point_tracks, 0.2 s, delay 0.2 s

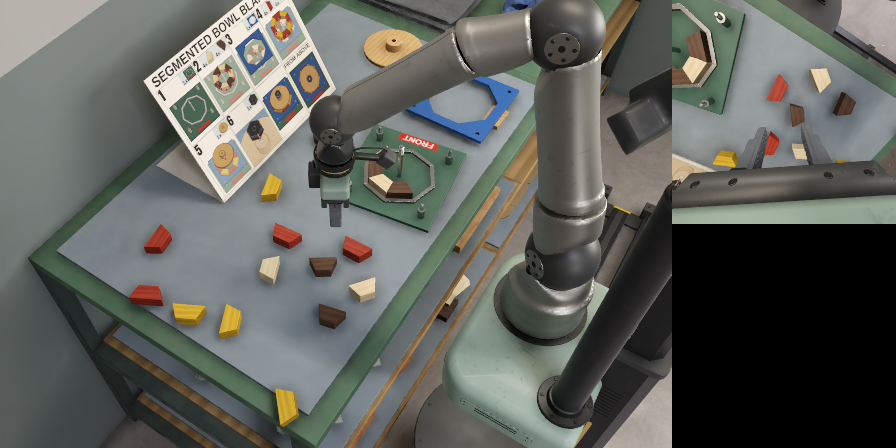R 0 -27 1273, 1 60 80, 0 80 -60, 44. Camera 1162, -1 -61 -80
0: (333.9, 163.8, 1.177)
1: (334.9, 194.6, 1.292)
2: (334.9, 222.3, 1.253)

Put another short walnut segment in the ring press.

0: (320.3, 208.8, 1.228)
1: (321.9, 235.0, 1.343)
2: (322.3, 262.7, 1.304)
